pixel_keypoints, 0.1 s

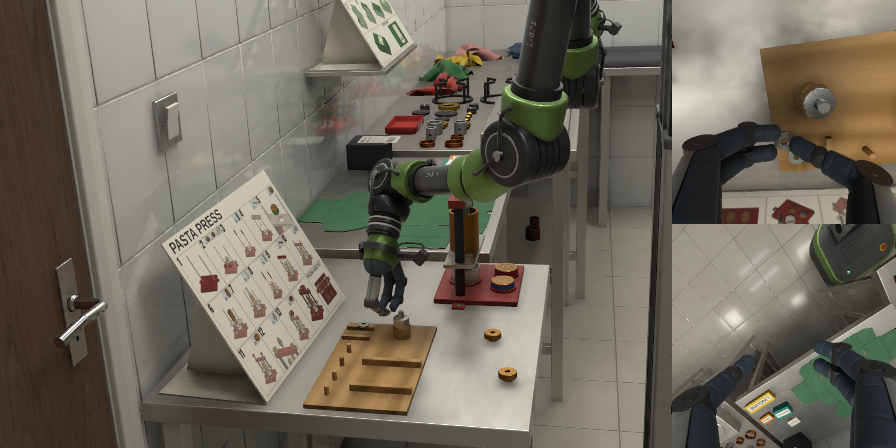R 576 -339 2171, 6 95 32, -72 26 -65, 64, tips 0 -41 145, 12 40 147, -12 40 147. L 90 161 1712, 7 94 33, -44 33 -84, 9, tips 0 14 130, 12 -11 130, -12 -13 131. Base. Camera 1522, -7 -95 -32

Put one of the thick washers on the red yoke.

R749200500759275501737284499t500500500i500501500m500501500 L552494503555587508561582502t500497498i500501500m500503498 B500500500
